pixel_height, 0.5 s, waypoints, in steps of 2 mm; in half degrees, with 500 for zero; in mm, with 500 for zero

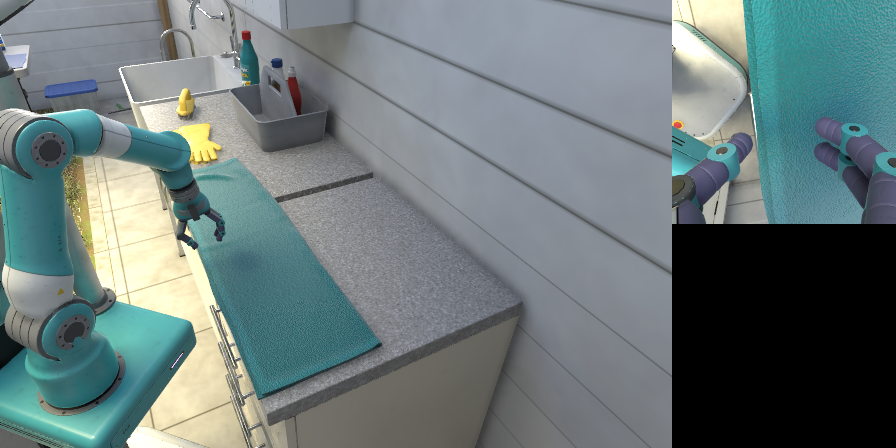R -294 633 820, 15 99 8, 88 -17 44, 40, tips 0 -28 122, 10 27 123, -10 27 123. Camera 1578, 0 58 81, 100 0 0

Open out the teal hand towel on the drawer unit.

R210254449500500500501t500500500i500500500m500500500
